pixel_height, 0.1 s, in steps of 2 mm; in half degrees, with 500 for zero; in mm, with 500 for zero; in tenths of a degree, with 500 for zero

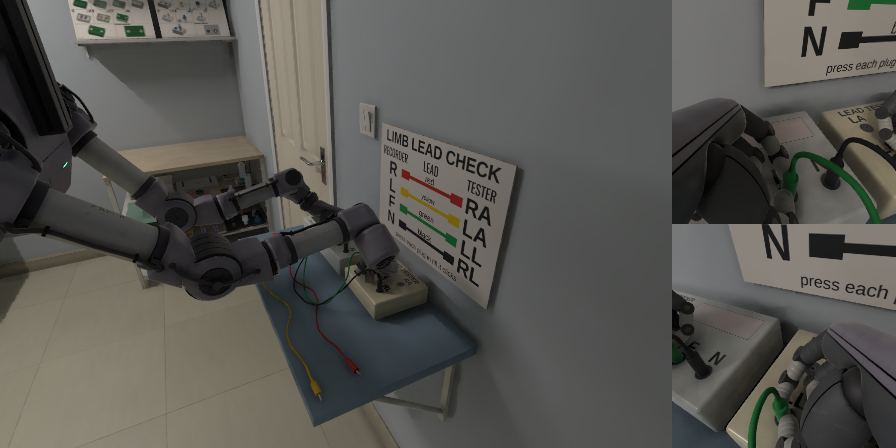R 54 525 763, -48 77 41, 78 15 61, 0, tips 10 35 109, 21 55 112, 5 46 62, -12 43 56, -28 41 50. L -4 517 894, 21 79 -58, -94 -1 -35, 2, tips 14 -33 109, 22 -55 110, 5 -45 63, -12 -44 56, -28 -41 51. Base. Camera 1435, -1 46 89, 100 3 0

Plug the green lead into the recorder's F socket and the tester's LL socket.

R362268455500500500501t500500500i500501500m500500499r500500500l500500500 L339240460500500500501t500500500i500498500m500500500r500500500l500500500 B500500500
